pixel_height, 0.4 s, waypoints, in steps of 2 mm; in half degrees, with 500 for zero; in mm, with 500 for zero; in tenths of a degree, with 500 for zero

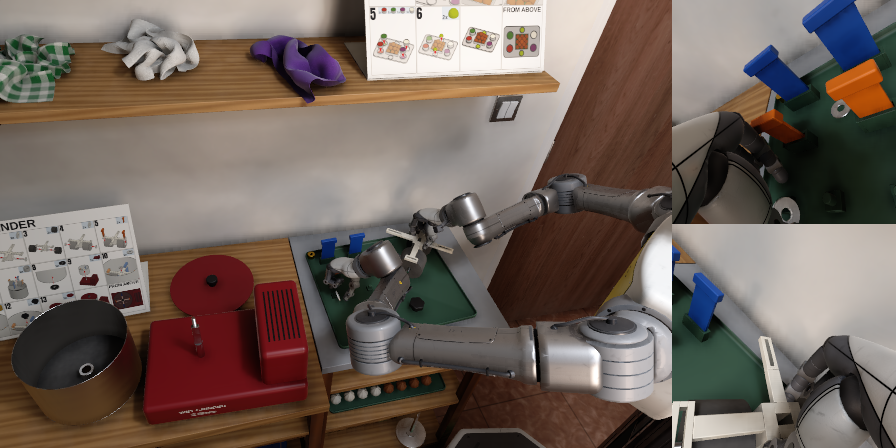R 330 1003 1037, -3 100 -3, -53 0 85, 18, tips 15 28 133, 17 77 135, 7 48 68, -11 46 60. L 88 1068 883, -12 98 -13, 73 0 -68, 26, tips 14 -21 135, 17 -81 136, 7 -47 80, -11 -43 71. Base. Camera 1915, 5 67 74, 100 -7 0

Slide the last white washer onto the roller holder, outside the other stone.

R419239458500500500485t501540483i506457481m500500500r500499501 L339285432500500500499t500500500i500500500m500500500r500500500 B500500500
